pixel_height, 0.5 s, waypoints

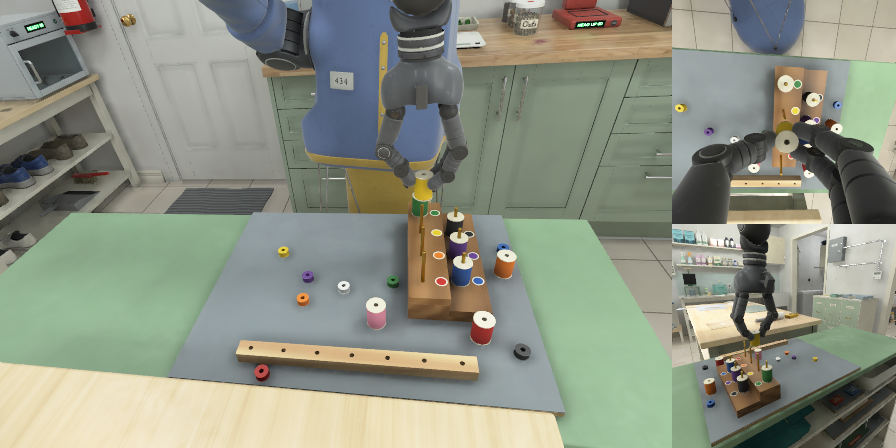R 108 320 531, 4 100 -5, 99 -5 -15, 16, tips 0 -20 176, 15 20 178, -15 18 178. Camera 509, -5 61 79, 100 9 0

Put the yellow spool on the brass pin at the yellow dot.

R420182167500500500485t500516493i500487495m500488496
